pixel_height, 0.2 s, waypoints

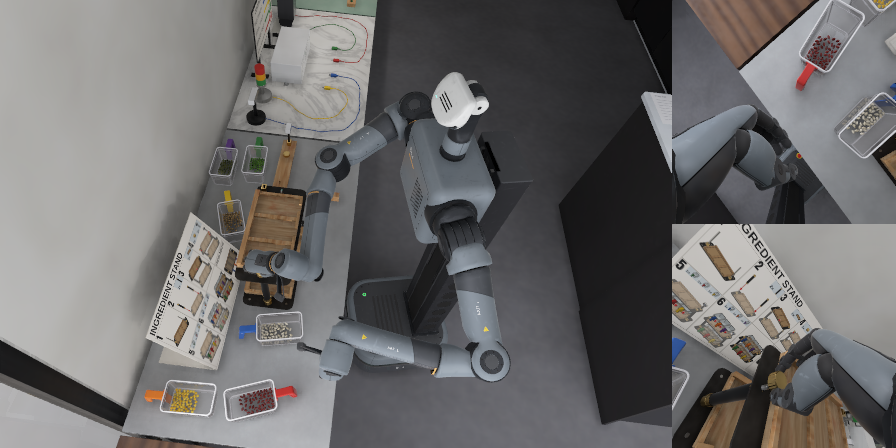R -174 1218 615, 1 95 30, -96 -8 27, 12, tips 17 26 123, 25 63 125, 6 45 63, -14 42 56. L 40 1251 380, 6 65 76, 6 -76 65, 23, tips 16 -27 124, 25 -67 124, 6 -67 125, -13 -40 67. Base. Camera 1462, 4 84 55, 100 -5 0

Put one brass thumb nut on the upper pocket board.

R261270239500500500488t503515496i499486496m500500500r500500500 L328350211500500500500t500501499i500500500m500500500r500500500 B500500500
